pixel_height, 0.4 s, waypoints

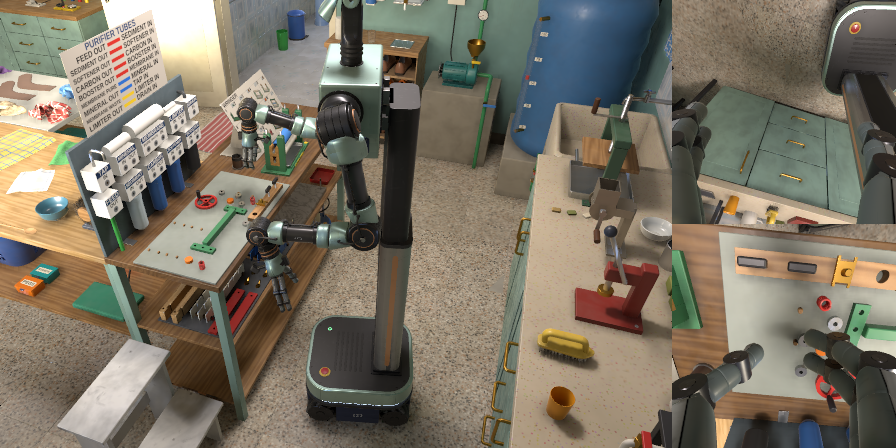R -348 1123 1823, -4 100 4, -19 3 -98, 35, tips 0 -27 145, 12 25 147, -12 25 147. L -156 1216 1183, 35 92 -20, 14 16 98, 126, tips 0 75 145, 12 -74 147, -12 -74 147. Base. Camera 1293, -1 62 78, 100 1 0

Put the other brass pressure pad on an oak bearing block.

R259193078495518496501i500500500m500500500 L289292076 B500500500
